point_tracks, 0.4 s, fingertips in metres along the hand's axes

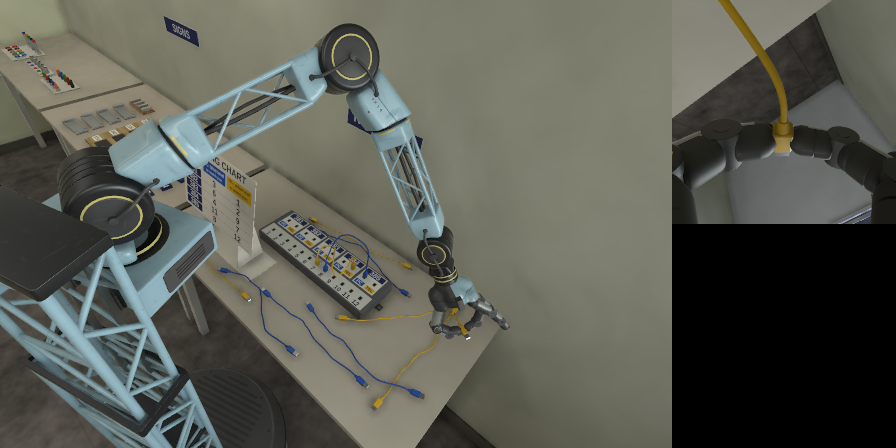R 343 287 992, 37 85 37, 92 -39 -4, 8, tips 0 -18 157, 30 100 174, 0 14 159, -30 98 175. Base. Camera 1050, 6 -72 -69
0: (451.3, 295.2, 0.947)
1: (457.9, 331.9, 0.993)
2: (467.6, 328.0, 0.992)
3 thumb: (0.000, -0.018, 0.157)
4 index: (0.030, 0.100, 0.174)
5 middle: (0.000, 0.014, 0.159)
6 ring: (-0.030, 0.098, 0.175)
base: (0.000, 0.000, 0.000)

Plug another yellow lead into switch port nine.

0: (464.4, 266.5, 0.886)
1: (474.5, 303.0, 0.939)
2: (482.5, 301.1, 0.932)
3 thumb: (0.000, -0.003, 0.149)
4 index: (0.030, 0.096, 0.176)
5 middle: (0.000, -0.010, 0.144)
6 ring: (-0.030, 0.094, 0.177)
